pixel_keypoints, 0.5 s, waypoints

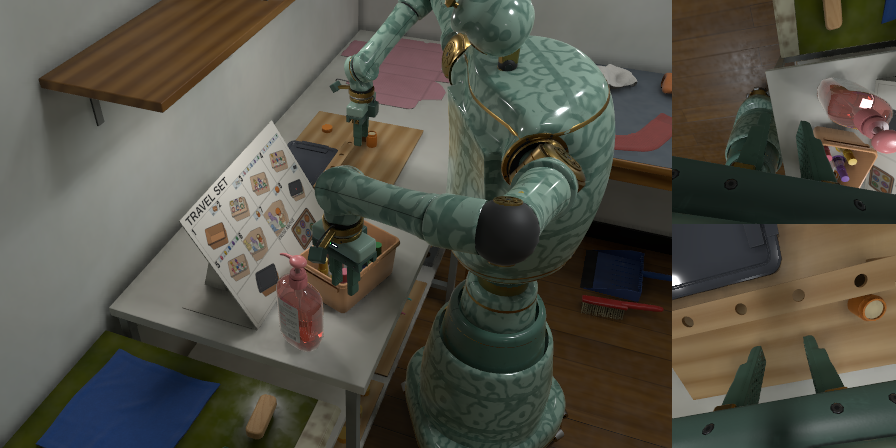R 70 -243 1910, 1 78 63, 37 -59 72, 41. L 16 107 1237, 3 78 63, -72 -42 55, 28. Base. Camera 1898, -2 -78 -63

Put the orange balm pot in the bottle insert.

R535290548530354546539337547 L506510500 B500500500
